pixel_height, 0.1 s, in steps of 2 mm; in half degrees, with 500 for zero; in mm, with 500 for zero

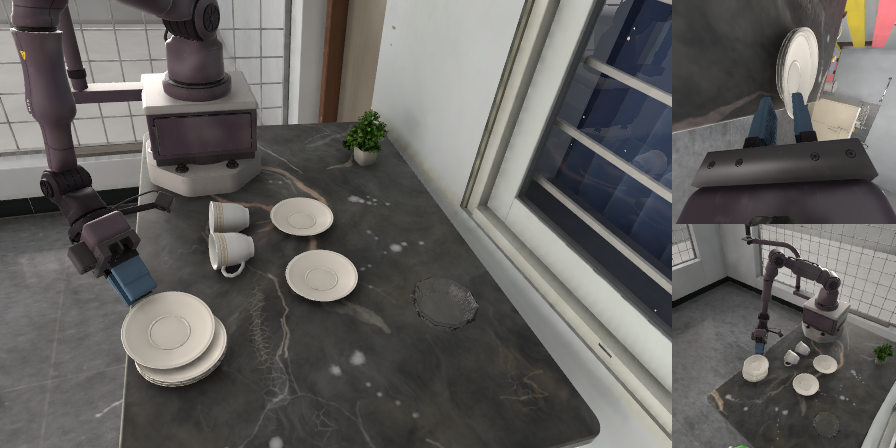R -234 498 457, 62 58 -53, 44 -82 -37, 22. Camera 1302, 6 61 79, 100 -9 0

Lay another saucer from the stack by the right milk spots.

R144298398500500500499
